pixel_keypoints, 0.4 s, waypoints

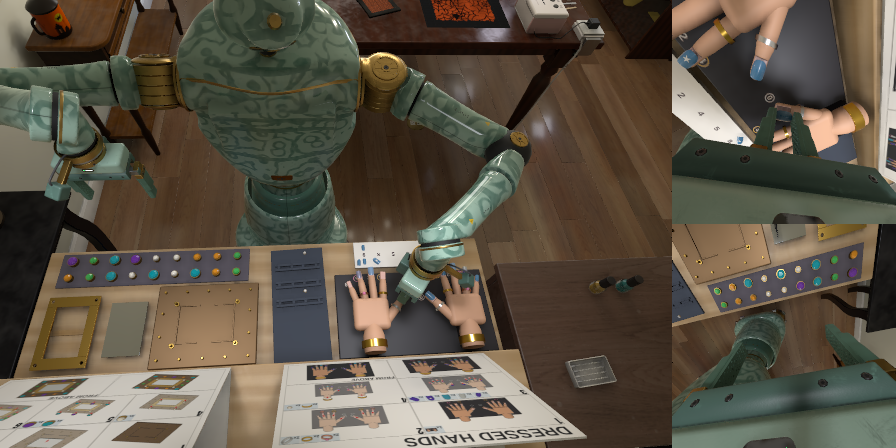R -423 -63 746, -4 46 89, -100 3 -7, 110. L 157 156 857, -15 59 80, -55 62 -56, 22. Base. Camera 1682, 5 -47 -88

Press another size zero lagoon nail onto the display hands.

L585565513564612514571596510 B500500500
